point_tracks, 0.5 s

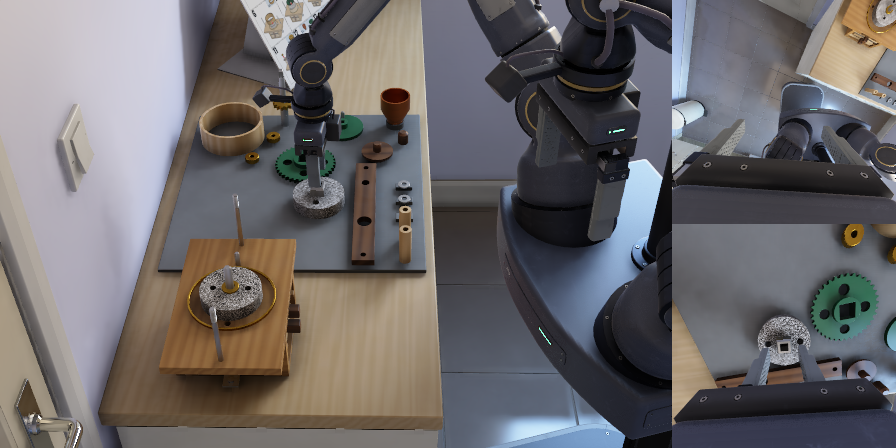R -34 -92 1639, 4 76 65, 15 -65 75, 40. L 232 -34 917, 4 76 65, -25 -62 74, 110. Base. Camera 1070, -4 -76 -65
0: (312.0, 113.2, 1.561)
1: (313.0, 180.9, 1.616)
2: (318.7, 160.3, 1.661)
10: (588.3, 83.2, 0.840)
11: (544.0, 150.7, 0.966)
12: (602.2, 229.4, 0.869)
base: (0.000, 0.000, 0.000)

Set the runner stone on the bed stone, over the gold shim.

0: (313.4, 125.8, 1.577)
1: (314.3, 192.4, 1.632)
2: (319.9, 171.6, 1.677)
10: (588.5, 83.2, 0.840)
11: (544.1, 150.7, 0.966)
12: (602.3, 229.4, 0.869)
